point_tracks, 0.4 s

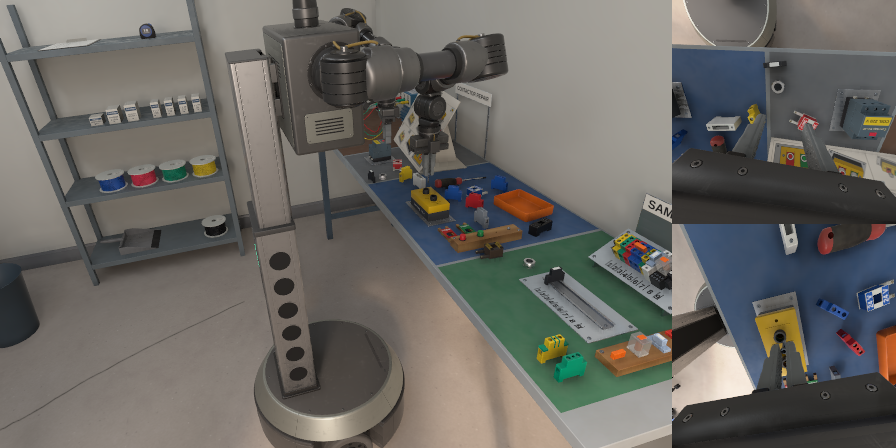R 297 -169 1442, 8 88 48, 96 -19 19, 8. L 191 -324 1685, 8 87 48, -6 -47 88, 50. Base. Camera 698, -8 -87 -48
0: (428.2, 134.2, 1.385)
1: (423.4, 171.2, 1.439)
2: (431.4, 169.8, 1.445)
10: (385.2, 104.6, 1.628)
11: (384.5, 133.8, 1.716)
12: (387.6, 139.5, 1.655)
base: (0.000, 0.000, 0.000)

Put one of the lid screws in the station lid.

0: (422.4, 137.6, 1.412)
1: (419.0, 173.5, 1.467)
2: (424.7, 172.5, 1.471)
10: (385.2, 104.6, 1.628)
11: (384.6, 133.8, 1.716)
12: (387.6, 139.5, 1.654)
